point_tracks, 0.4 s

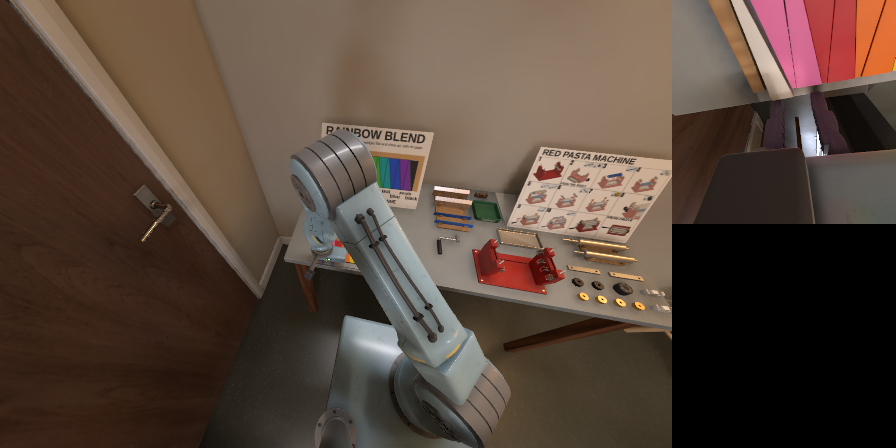R -44 132 779, 0 60 80, 98 14 -11, 27. Camera 724, 0 -60 -80
0: (320.6, 242.8, 0.682)
1: (315.9, 259.9, 0.781)
2: (329.1, 262.0, 0.776)

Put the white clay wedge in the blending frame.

0: (322.5, 239.3, 0.690)
1: (317.6, 256.6, 0.789)
2: (330.7, 258.8, 0.784)
